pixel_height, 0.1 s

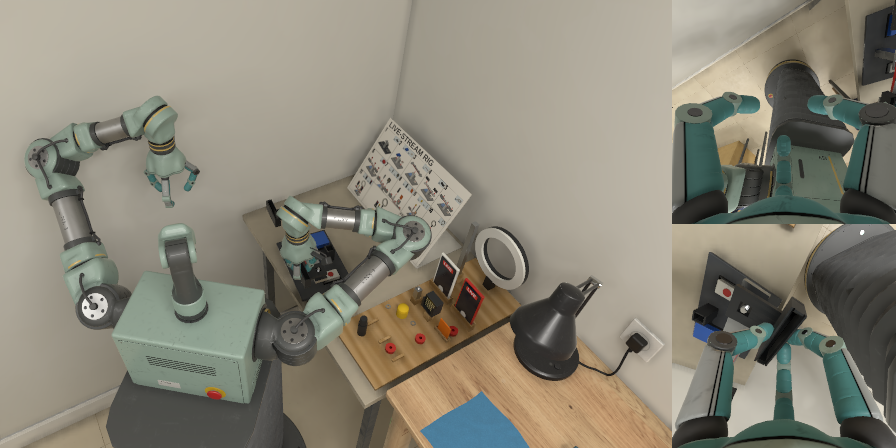R -32 1169 908, 4 100 6, -90 6 -44, 14, tips 0 -22 147, 7 7 145, -11 6 144. L -362 978 993, 0 100 -1, 82 1 57, 59, tips 0 38 139, 32 -19 139, -32 -19 139. Base. Camera 1340, 4 73 68, 100 -6 0

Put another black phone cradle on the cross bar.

R299270169500500500486t500515493i497488496m500493499 L172193361500500500501t500500500i500500500m500500500 B500500500
